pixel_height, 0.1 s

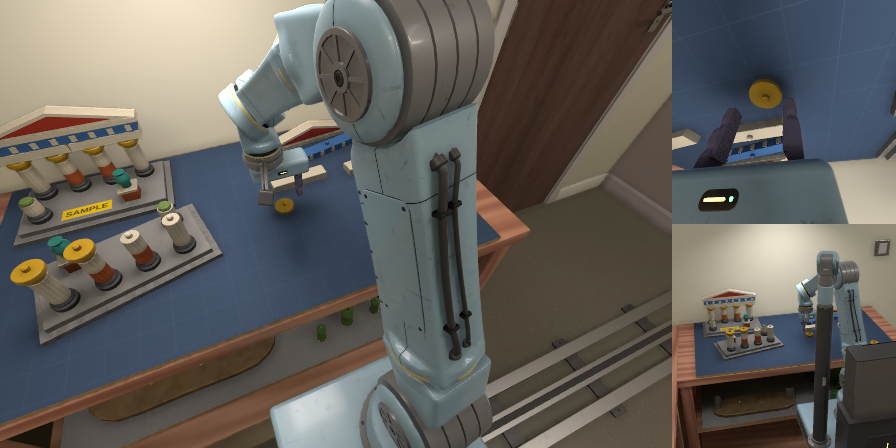R -128 447 465, 0 100 0, -92 0 -38, 51. Base. Camera 505, 0 75 66, 100 0 0

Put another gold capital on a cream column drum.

R272202040500500500500
